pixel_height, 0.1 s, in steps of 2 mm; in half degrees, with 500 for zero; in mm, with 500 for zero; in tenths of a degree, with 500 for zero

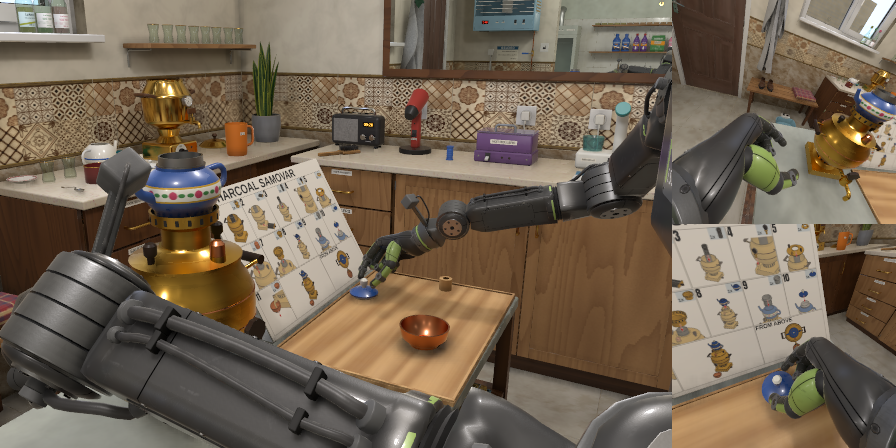R 71 471 1188, -58 77 -27, -43 0 90, 24, tips 15 19 124, 15 73 125, 6 43 74, -10 40 66, -21 39 60. L -199 245 482, 19 58 79, 97 0 -23, 24, tips 15 -20 124, 15 -74 125, 7 -44 74, -10 -40 66, -22 -39 59. Base. Camera 1279, 0 28 96, 100 0 0

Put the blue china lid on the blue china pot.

R365280401500500500499t500500500i500501500m500500501r500499500l500500501 L112332517500500500499t500500500i500500500m500500500r500500500l500500500 B500500500
